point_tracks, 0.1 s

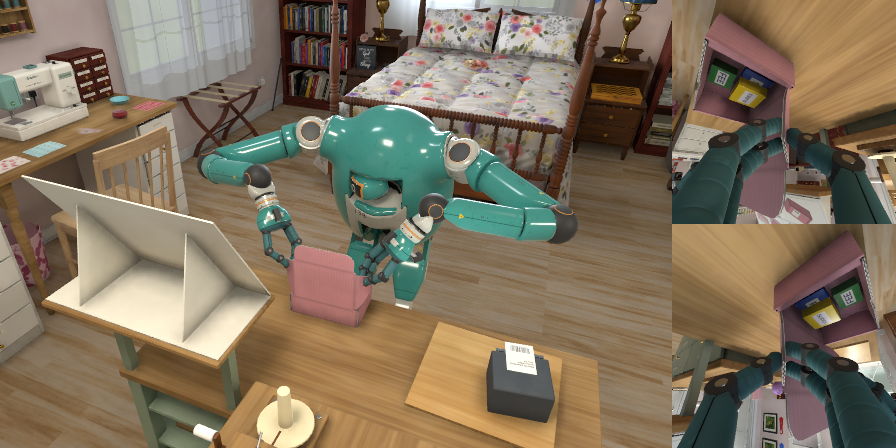R -122 95 1259, 36 93 -12, 85 -26 46, 0, tips 0 -9 145, 12 7 147, -12 6 146. L 76 133 1199, -66 72 22, 26 48 -84, 0, tips 0 9 145, 12 -8 146, -12 -5 145. Base. Camera 884, 1 -85 -52
0: (271.6, 216.6, 1.274)
1: (284.0, 261.0, 1.255)
2: (290.9, 258.7, 1.264)
3: (0.000, -0.009, 0.145)
4: (0.012, 0.007, 0.147)
5: (-0.012, 0.006, 0.146)
10: (399.5, 242.4, 1.173)
11: (367.3, 279.8, 1.191)
12: (364.7, 275.1, 1.208)
13: (0.000, 0.009, 0.145)
14: (0.012, -0.008, 0.146)
15: (-0.012, -0.005, 0.145)
base: (0.000, 0.000, 0.000)

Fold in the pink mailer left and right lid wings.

0: (274.1, 216.5, 1.272)
1: (284.1, 261.5, 1.253)
2: (291.3, 259.5, 1.261)
3: (0.000, 0.001, 0.141)
4: (0.012, -0.002, 0.143)
5: (-0.012, 0.000, 0.143)
10: (397.0, 241.2, 1.175)
11: (366.3, 280.1, 1.190)
12: (363.3, 275.4, 1.207)
13: (0.000, 0.000, 0.141)
14: (0.012, 0.000, 0.143)
15: (-0.012, 0.000, 0.143)
